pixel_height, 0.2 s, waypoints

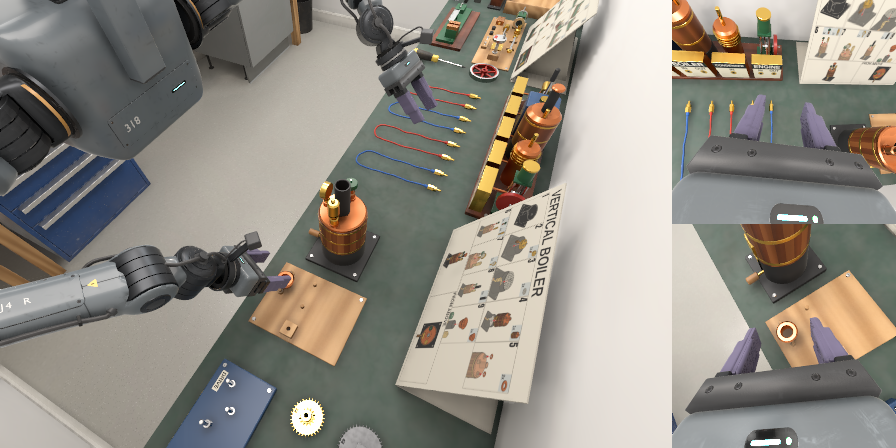R -152 672 347, 49 76 42, 65 0 -76, 70. L 189 521 673, 57 71 -42, -60 0 -80, 50. Base. Camera 779, -2 82 57, 100 2 0

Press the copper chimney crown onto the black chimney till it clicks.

R272274084499496500500 L423109259 B500500500
